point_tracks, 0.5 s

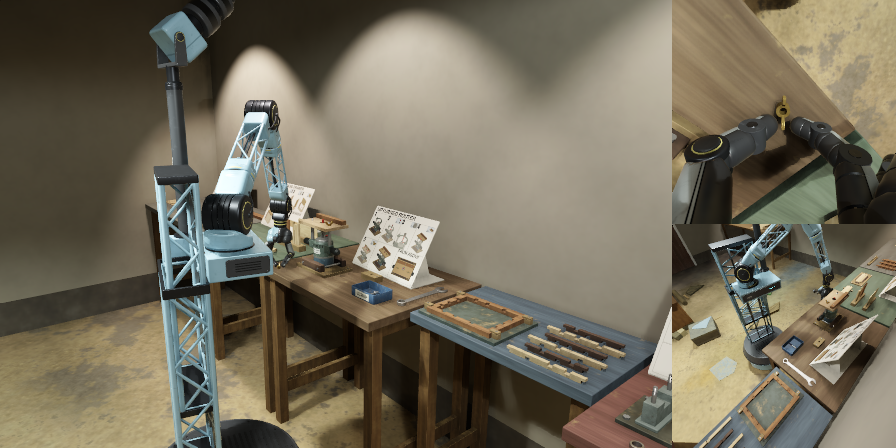R -265 180 2264, -5 97 24, -98 -9 18, 13, tips 0 -19 176, 30 125 157, 0 17 178, -30 124 157. Base. Camera 1564, -1 -97 -23
0: (279.0, 236.8, 2.235)
1: (281.9, 261.8, 2.261)
2: (275.2, 261.1, 2.267)
3: (0.000, -0.019, 0.176)
4: (0.030, 0.125, 0.157)
5: (0.000, 0.017, 0.178)
6: (-0.030, 0.124, 0.157)
base: (0.000, 0.000, 0.000)

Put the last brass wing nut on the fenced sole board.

0: (279.0, 236.9, 2.235)
1: (280.5, 261.8, 2.262)
2: (276.4, 261.3, 2.266)
3: (0.000, -0.010, 0.176)
5: (0.000, 0.008, 0.178)
6: (-0.030, 0.125, 0.157)
